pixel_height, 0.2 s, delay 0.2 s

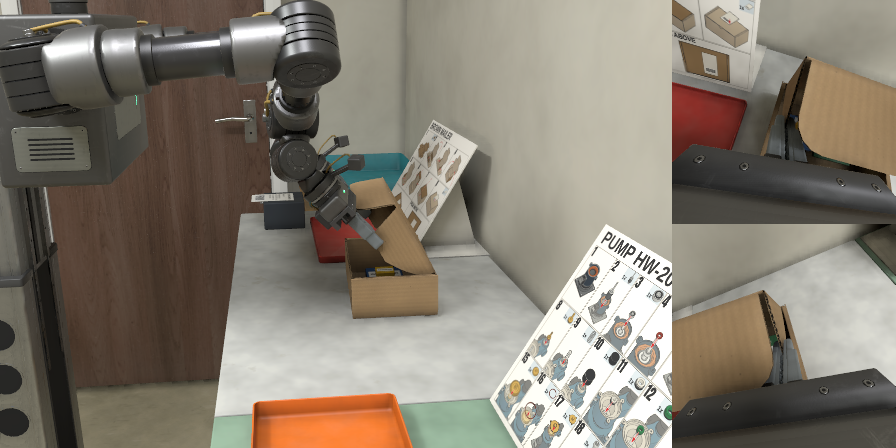R 67 386 1194, 70 72 0, -3 4 -100, 2. L 54 390 1407, 74 67 6, 11 -4 -99, 2. Base. Camera 536, 0 28 96, 100 2 0

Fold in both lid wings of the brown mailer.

R373250129500500480498 L362220124502500480498 B500500500
